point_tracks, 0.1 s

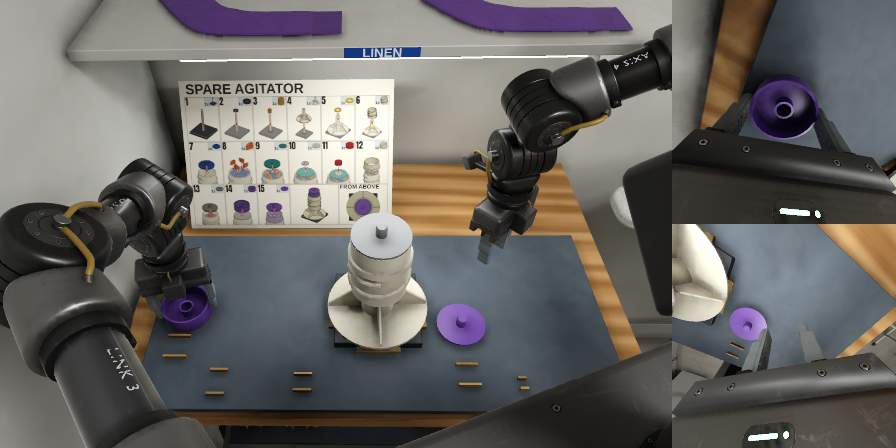R 265 41 891, 2 69 73, 72 -52 47, 38. L -268 145 944, 2 68 73, 97 -19 15, 83. Base. Camera 814, -2 -69 -73
0: (506.8, 195.7, 0.804)
1: (481.7, 256.5, 0.878)
2: (501.4, 238.1, 0.905)
10: (168.1, 261.6, 0.856)
11: (213.8, 297.7, 0.952)
12: (155.7, 310.3, 0.936)
base: (0.000, 0.000, 0.000)

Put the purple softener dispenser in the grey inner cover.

0: (506.9, 195.7, 0.804)
1: (481.8, 256.6, 0.878)
2: (501.5, 238.2, 0.905)
10: (166.1, 254.0, 0.841)
11: (209.9, 292.0, 0.936)
12: (156.7, 303.4, 0.922)
